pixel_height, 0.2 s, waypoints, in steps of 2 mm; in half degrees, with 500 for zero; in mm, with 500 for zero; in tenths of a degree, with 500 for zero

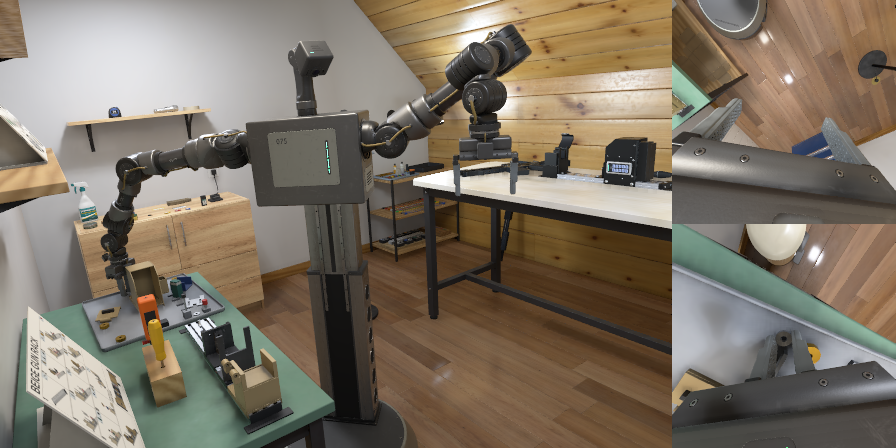R -875 659 1664, 0 100 0, 31 0 95, 21. L 325 246 1064, 0 100 0, 97 0 -25, 110. Base. Camera 1527, -2 27 96, 100 9 0

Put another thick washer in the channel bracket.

R125289438500500500491 L484188641 B500500500
